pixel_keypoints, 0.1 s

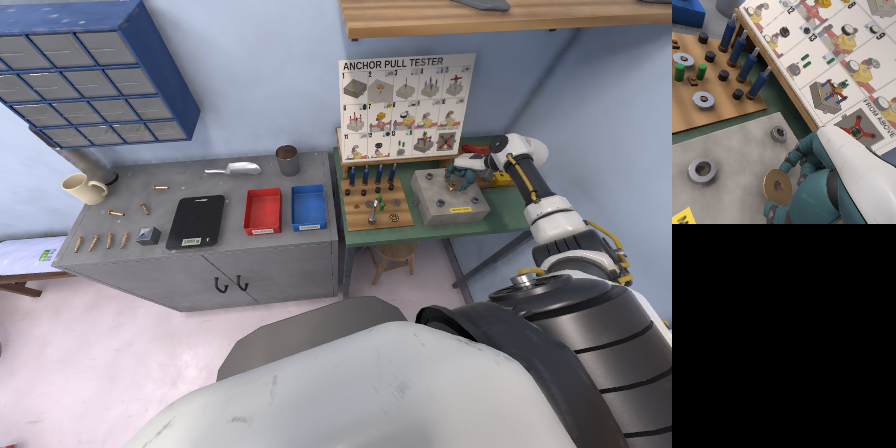R 399 -138 797, 0 52 86, -59 -69 42, 21, tips 16 22 124, 15 71 125, 6 44 67, -10 42 59, -21 41 53. Base. Camera 1530, 0 -52 -85

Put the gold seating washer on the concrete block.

R632399506619442509613435502t500505499i501495499m500500500r500500500l500500500 B500500500
